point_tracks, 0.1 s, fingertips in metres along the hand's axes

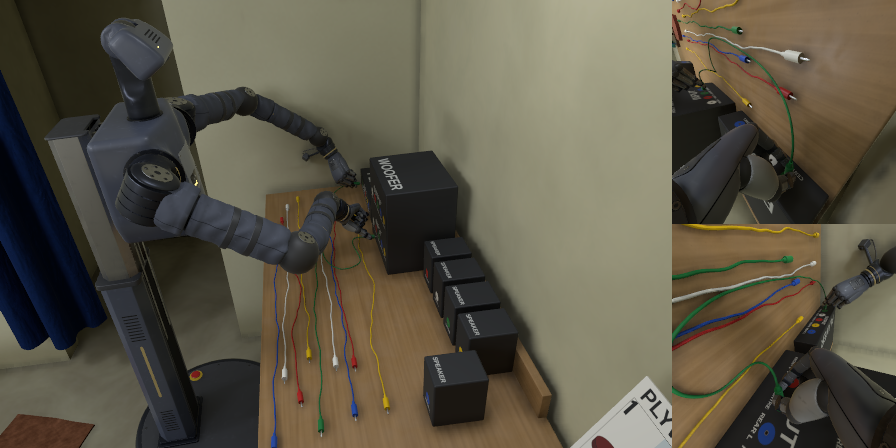R 97 34 1539, 75 58 31, -12 -34 93, 0, tips 15 36 124, 16 58 126, 7 45 63, -10 43 56, -22 42 51. L 68 -157 1894, 73 37 58, -2 -83 55, 1, tips 14 -35 124, 16 -58 127, 6 -44 65, -10 -42 58, -22 -41 52. Base. Camera 915, -7 -85 -53
0: (337.4, 211.0, 1.502)
1: (367.1, 235.2, 1.530)
2: (365.9, 232.8, 1.549)
3 thumb: (0.015, 0.036, 0.124)
4 index: (0.016, 0.058, 0.126)
5 middle: (0.007, 0.045, 0.063)
6 ring: (-0.010, 0.043, 0.056)
7 little: (-0.022, 0.042, 0.051)
10: (329.8, 168.2, 1.825)
11: (352.9, 179.6, 1.900)
12: (353.1, 183.9, 1.888)
13 thumb: (0.014, -0.035, 0.124)
14 index: (0.016, -0.058, 0.127)
15 middle: (0.006, -0.044, 0.065)
16 ring: (-0.010, -0.042, 0.058)
17 little: (-0.022, -0.041, 0.052)
base: (0.000, 0.000, 0.000)

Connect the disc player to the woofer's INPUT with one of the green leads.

0: (336.9, 212.2, 1.501)
1: (367.0, 235.8, 1.529)
2: (365.8, 233.4, 1.547)
3 thumb: (0.016, 0.051, 0.119)
4 index: (0.018, 0.043, 0.121)
6 ring: (-0.010, 0.044, 0.055)
7 little: (-0.022, 0.042, 0.052)
10: (330.4, 168.4, 1.826)
11: (353.4, 179.9, 1.901)
12: (353.7, 184.0, 1.890)
13 thumb: (0.015, -0.043, 0.122)
14 index: (0.017, -0.049, 0.123)
17 little: (-0.021, -0.041, 0.053)
